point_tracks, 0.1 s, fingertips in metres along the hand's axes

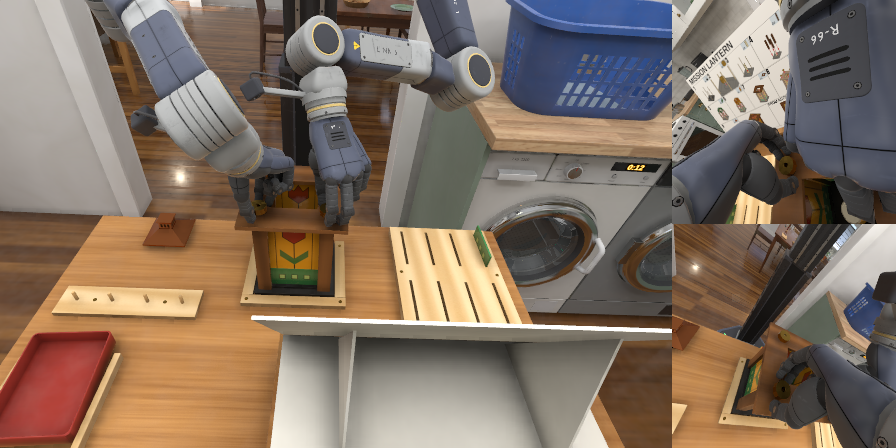R -124 -28 606, -5 74 67, 30 -63 72, 31, tips 15 24 124, 24 70 125, 6 69 125, -10 40 63, -22 40 58. L -12 -24 610, -6 74 67, -39 -63 67, 31, tips 15 -24 125, 24 -70 125, 6 -70 125, -10 -40 63, -22 -40 57. Base. Camera 577, 6 -74 -67
0: (249.1, 137.0, 0.526)
1: (249.1, 214.9, 0.588)
2: (263.4, 195.8, 0.624)
3 thumb: (0.015, 0.024, 0.124)
4 index: (0.024, 0.070, 0.125)
5 middle: (0.006, 0.069, 0.125)
6 ring: (-0.010, 0.040, 0.063)
7 little: (-0.022, 0.040, 0.058)
10: (331.2, 140.6, 0.530)
11: (321.6, 198.3, 0.627)
12: (333.7, 217.7, 0.593)
13 thumb: (0.015, -0.024, 0.125)
14 index: (0.024, -0.070, 0.125)
15 middle: (0.006, -0.070, 0.125)
16 ring: (-0.010, -0.040, 0.063)
17 little: (-0.022, -0.040, 0.057)
base: (0.000, 0.000, 0.000)

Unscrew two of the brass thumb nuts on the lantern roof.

0: (250.2, 137.5, 0.527)
1: (246.0, 214.2, 0.589)
2: (266.8, 197.5, 0.623)
4 index: (0.024, 0.069, 0.125)
6 ring: (-0.010, 0.040, 0.065)
7 little: (-0.021, 0.040, 0.058)
10: (330.9, 141.2, 0.530)
11: (325.0, 198.4, 0.628)
12: (329.4, 218.7, 0.591)
15 middle: (0.006, -0.069, 0.125)
16 ring: (-0.010, -0.040, 0.065)
